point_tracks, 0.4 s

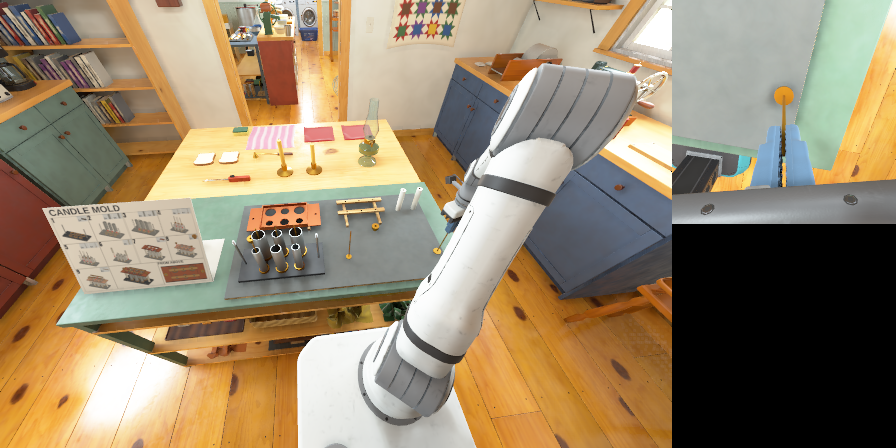R 387 16 767, 0 66 75, 92 -30 26, 3. Base. Head -7 49. Camera 739, 0 -66 -75
0: (464.6, 201.9, 0.677)
1: (446.7, 228.7, 0.765)
2: (452.1, 226.6, 0.770)
base: (0.000, 0.000, 0.000)
head: (-0.122, 0.855)

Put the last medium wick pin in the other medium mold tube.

0: (467.2, 197.0, 0.662)
1: (448.9, 224.7, 0.750)
2: (453.7, 222.9, 0.755)
head: (-0.120, 0.855)
